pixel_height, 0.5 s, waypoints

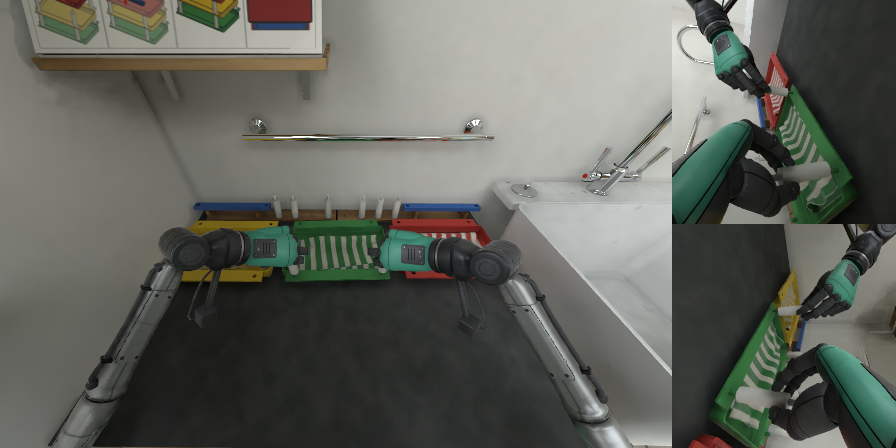R 115 404 325, -4 72 69, -100 -7 1, 14, tips 15 31 125, 24 59 126, 6 60 125, -10 43 56, -22 42 51. L -105 404 324, 5 78 62, -100 6 -1, 13, tips 16 -31 124, 22 -60 125, 6 -57 125, -10 -43 56, -22 -42 51. Base. Head 0 33. Camera 511, 0 69 73, 100 0 0

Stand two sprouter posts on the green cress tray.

R385256101500500500487t504526491i497485494m500491495r500500500l500500500 L288255106500500499488t503475491i499518493m500506497r500500500l500500500 B500500500
